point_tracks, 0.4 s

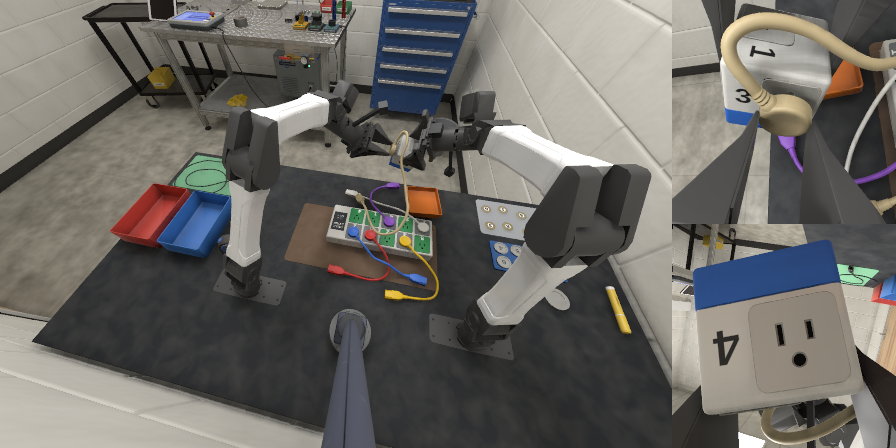R 211 -218 674, -80 -15 58, -30 94 -18, 71. L 156 -226 667, 80 35 49, -31 94 -17, 33. Camera 633, 0 -56 -83
0: (448.7, 148.7, 0.604)
1: (408.7, 137.5, 0.682)
2: (401.3, 164.0, 0.666)
10: (357.0, 124.5, 0.608)
11: (384.8, 155.2, 0.662)
12: (389.6, 139.4, 0.671)

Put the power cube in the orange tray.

0: (449.1, 148.9, 0.605)
1: (409.1, 138.7, 0.683)
2: (402.1, 162.9, 0.669)
10: (358.1, 125.2, 0.611)
11: (386.4, 154.0, 0.666)
12: (390.2, 141.1, 0.673)
